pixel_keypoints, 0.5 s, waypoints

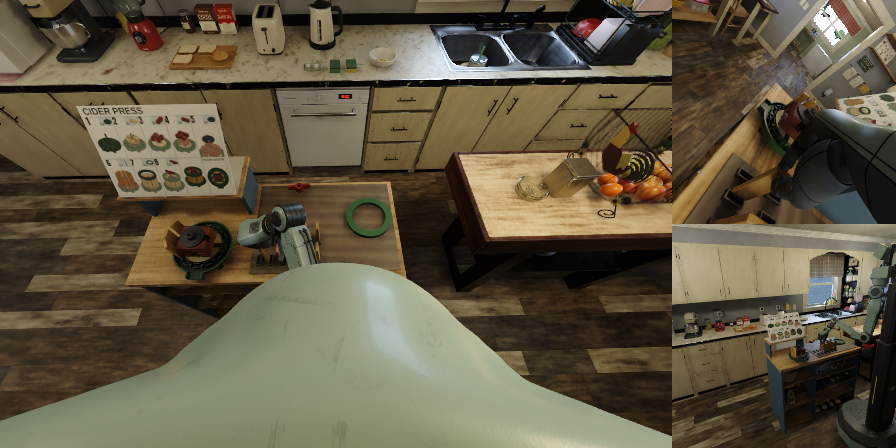R -257 73 846, -6 34 94, -100 -4 -5, 0, tips 19 44 149, 22 68 150, 8 53 86, -13 48 77. Base. Camera 1743, 0 -50 -87

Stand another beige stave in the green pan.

R373500423390520433384521429t502510497i502490497m500500494r500500495 B500500500
